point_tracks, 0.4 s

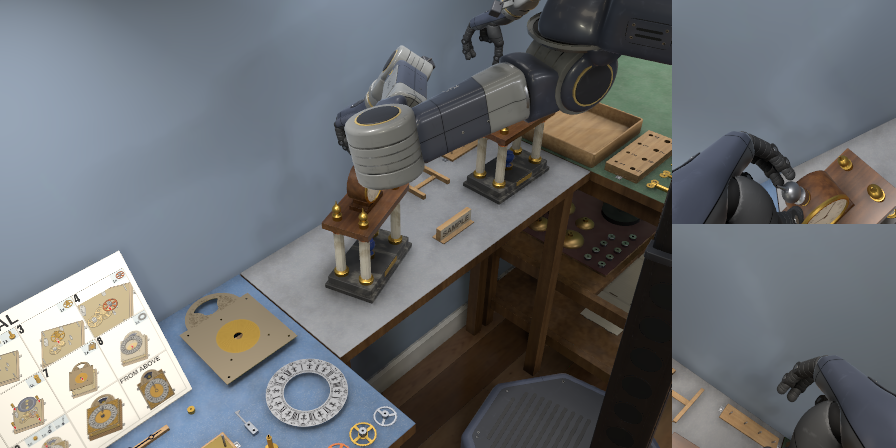R 345 -391 1629, 6 77 64, -68 -43 59, 56, tips 15 11 125, 24 82 125, 6 82 125, -10 40 66, -22 39 59. L 54 -143 1354, 7 77 64, 77 36 -52, 27, tips 16 -26 124, 24 -68 126, 6 -68 125, -9 -40 63, -21 -39 57. Base. Camera 1889, -7 -77 -63
0: (485.5, 7.2, 1.552)
1: (495.0, 61.3, 1.606)
2: (468.9, 51.9, 1.651)
3: (0.015, 0.011, 0.125)
4: (0.024, 0.082, 0.125)
5: (0.006, 0.082, 0.125)
6: (-0.010, 0.040, 0.066)
7: (-0.022, 0.039, 0.059)
10: (359.8, 95.4, 1.278)
11: (372.4, 153.4, 1.342)
12: (353.4, 146.1, 1.366)
13: (0.016, -0.026, 0.124)
14: (0.024, -0.068, 0.126)
15: (0.006, -0.068, 0.125)
16: (-0.009, -0.040, 0.063)
17: (-0.021, -0.039, 0.057)
base: (0.000, 0.000, 0.000)

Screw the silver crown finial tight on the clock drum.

0: (485.3, 7.3, 1.555)
1: (494.9, 61.4, 1.608)
2: (468.7, 51.9, 1.654)
7: (-0.021, 0.039, 0.059)
10: (360.4, 94.4, 1.279)
11: (374.6, 149.4, 1.351)
12: (350.8, 148.4, 1.359)
13: (0.015, -0.026, 0.124)
16: (-0.009, -0.040, 0.066)
17: (-0.021, -0.039, 0.059)
